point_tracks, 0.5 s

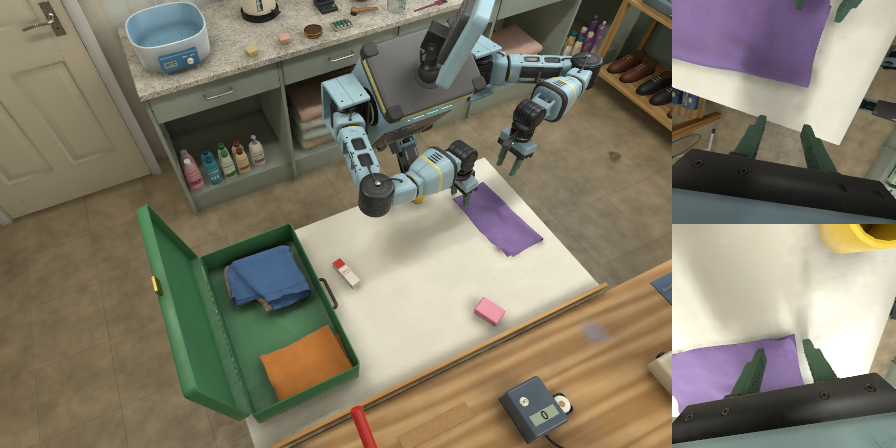R 417 -91 1547, 19 56 81, -49 -66 57, 51. L 573 -191 1546, -7 69 72, -52 -64 56, 49. Base. Camera 1240, -3 -58 -81
0: (459.9, 172.8, 1.450)
1: (465.8, 202.6, 1.527)
2: (452.2, 189.2, 1.568)
10: (518.3, 136.6, 1.460)
11: (498.2, 160.2, 1.566)
12: (513.0, 172.0, 1.527)
base: (0.000, 0.000, 0.000)

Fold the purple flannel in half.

0: (460.3, 174.8, 1.456)
1: (466.0, 204.3, 1.533)
2: (452.4, 191.0, 1.574)
10: (518.4, 136.5, 1.460)
11: (498.2, 160.2, 1.565)
12: (513.1, 172.0, 1.527)
